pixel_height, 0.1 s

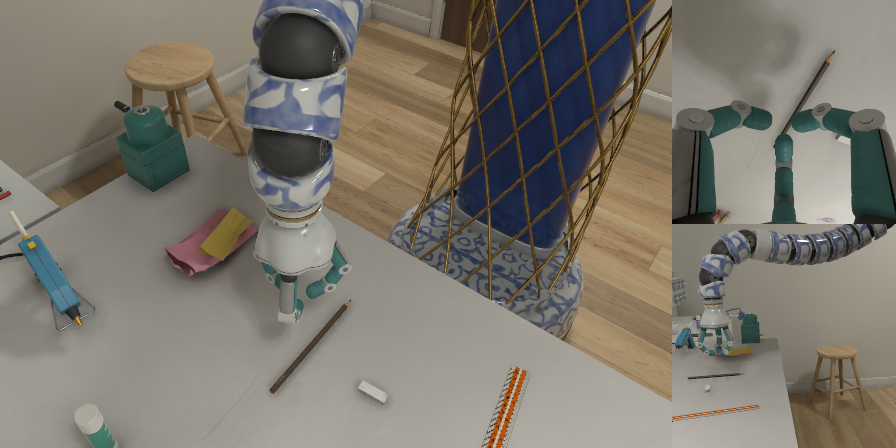R -42 553 439, 0 100 0, 77 0 -64, 20, tips 0 -21 132, 14 8 132, -14 8 132. Camera 618, 0 69 72, 100 -1 0

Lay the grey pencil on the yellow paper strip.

R306311058500493500499t500501501i501501501m499501501
